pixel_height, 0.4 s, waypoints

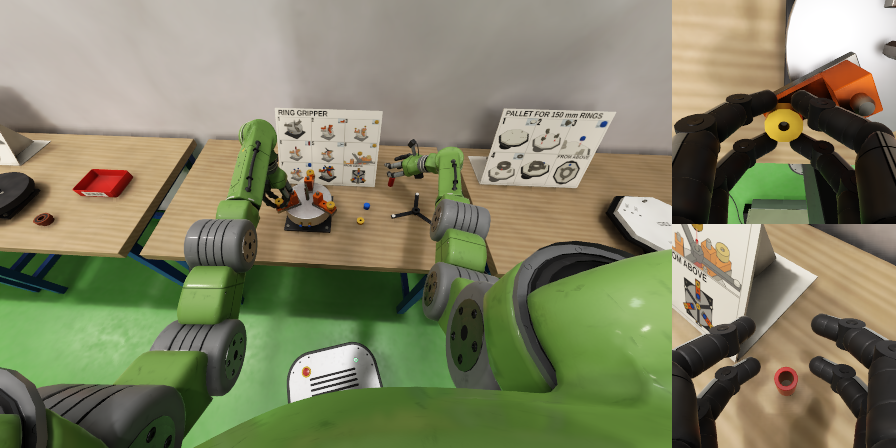R 237 635 713, -47 62 63, 80 0 60, 40, tips 18 -28 147, 18 28 147, -18 28 146, -18 -28 147. L -199 602 500, 0 100 0, 100 0 -6, 9, tips 19 12 147, 18 -13 147, -18 -13 147, -18 13 147. Base. Camera 739, 0 83 56, 100 0 0

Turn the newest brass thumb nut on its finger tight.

R393165104500500500500t500500500i500500500m500500500r500500500 L278200136500601500498t500499500i500501499m500501499r500499499 B500500500
